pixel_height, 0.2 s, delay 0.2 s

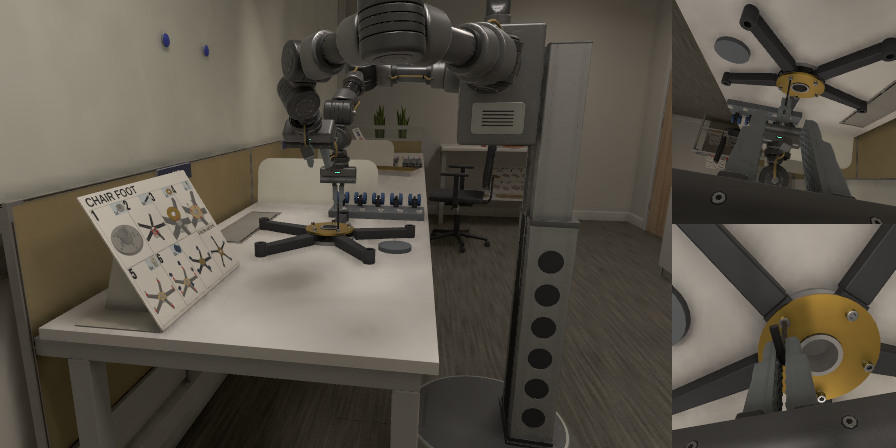R 8 299 1487, 0 100 0, -100 0 8, 5. L -41 124 1141, 17 71 69, -97 0 24, 30. Base. Camera 429, 0 24 97, 100 0 0

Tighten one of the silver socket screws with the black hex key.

R336204130500613500495 L318160306
